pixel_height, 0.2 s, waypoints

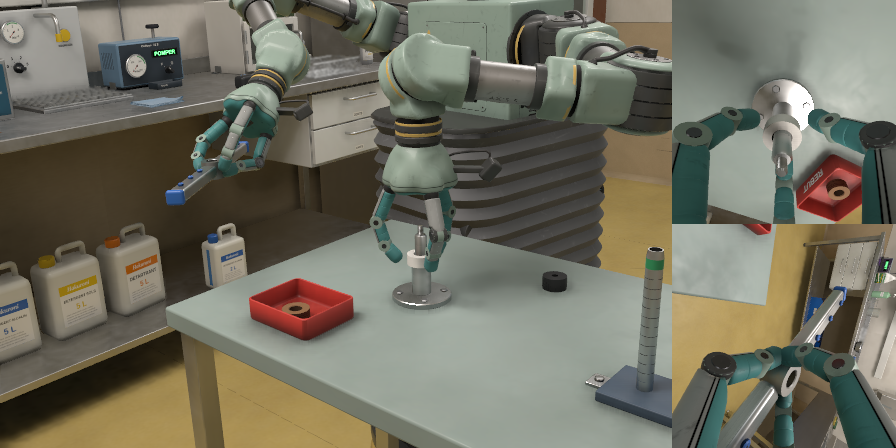R -181 259 1092, -37 57 -73, -68 -71 -21, 19, tips 0 -8 144, 5 0 143, -33 18 146. L 94 355 941, 0 100 0, 27 0 -96, 50, tips 0 33 146, 29 -17 146, -28 -16 146. Camera 421, -2 31 95, 100 5 0

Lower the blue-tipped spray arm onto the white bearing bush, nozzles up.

R239165162502490500485t500519487i475488479m534481483 L420238085500500500501t500500500i501500500m500500500
